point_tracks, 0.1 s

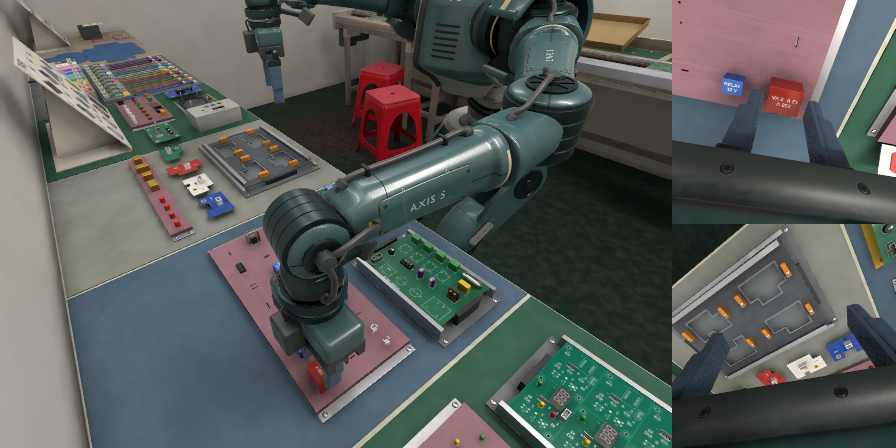R -135 -297 766, 4 77 63, 29 60 -75, 110. L -19 169 431, 3 78 63, 60 49 -64, 39. Base. Camera 454, -4 -77 -63
0: (264.2, 24.7, 0.691)
1: (269.0, 78.3, 0.815)
2: (278.4, 96.6, 0.718)
10: (312.7, 298.3, 0.356)
11: (333.9, 379.4, 0.413)
12: (306.6, 343.8, 0.450)
base: (0.000, 0.000, 0.000)

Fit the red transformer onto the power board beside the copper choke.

10: (312.9, 305.1, 0.362)
11: (333.7, 384.2, 0.418)
12: (306.9, 348.7, 0.456)
